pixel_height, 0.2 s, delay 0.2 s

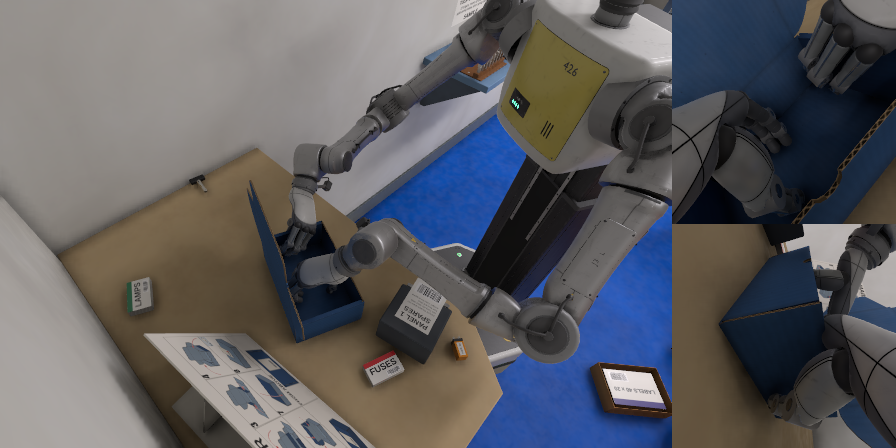R -94 789 576, -54 75 -39, 38 -20 -91, 11, tips 16 36 133, 25 62 133, 6 64 134, -11 68 131. L -18 795 464, -2 100 5, 100 1 6, 52, tips 13 -17 134, 25 -85 136, 6 -85 135, -12 -86 131. Base. Camera 814, 3 77 64, 100 -4 0

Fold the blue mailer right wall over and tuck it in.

R284237064513497494512t499496500i500508502m500507501r500504500 L314290006500500501499t500500501i500500500m500500500r500500500 B500500500
